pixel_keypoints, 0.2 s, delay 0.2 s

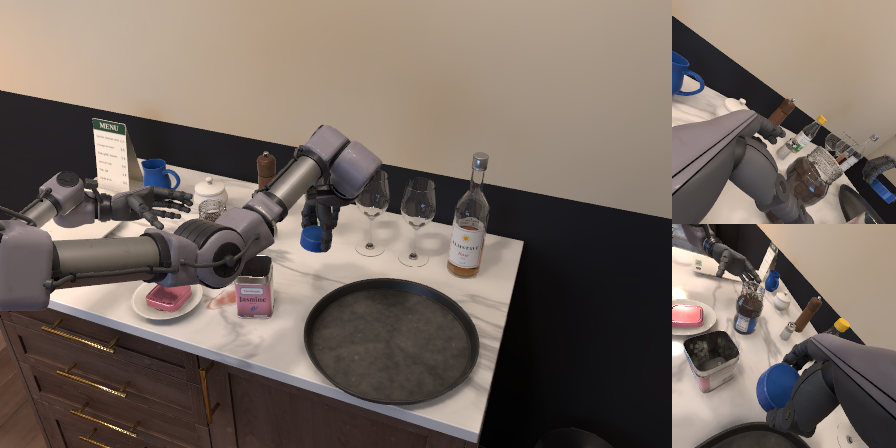R -37 29 1263, -10 89 44, -40 -44 80, 57, tips 13 15 124, 24 88 125, 5 88 125, -14 79 122, -35 79 110. L -368 -27 1396, 91 38 -14, -34 52 -79, 96, tips 15 13 123, 26 -106 124, 5 -106 125, -16 -106 122, -39 -99 105. Base. Camera 1803, 1 -83 -56

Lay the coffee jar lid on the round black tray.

R528503482524593490520568484t508548481i497467494m500479496r500500500l500500500 L282446491313495491341455491t500500500i500499499m500501500r500500500l499497498 B500500500
